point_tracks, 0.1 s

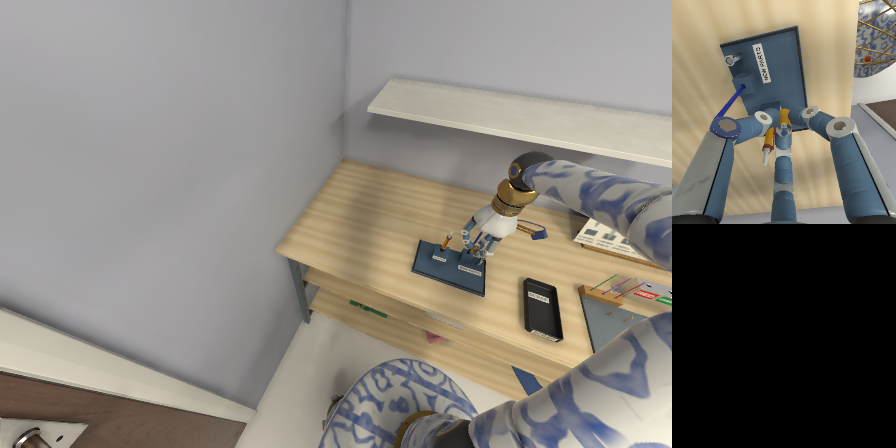R 383 63 664, 0 66 75, -91 31 -28, 10, tips 0 -13 147, 12 7 147, -11 6 146. Base. Camera 695, 0 -67 -74
0: (497.2, 215.8, 0.574)
1: (479.3, 244.1, 0.668)
2: (471.0, 247.9, 0.660)
3: (0.000, -0.013, 0.147)
4: (0.012, 0.007, 0.147)
5: (-0.011, 0.006, 0.146)
base: (0.000, 0.000, 0.000)

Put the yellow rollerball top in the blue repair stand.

0: (495.2, 231.0, 0.596)
1: (477.8, 258.4, 0.685)
2: (470.7, 258.3, 0.685)
3: (0.000, -0.007, 0.145)
4: (0.006, 0.003, 0.144)
5: (-0.006, 0.002, 0.143)
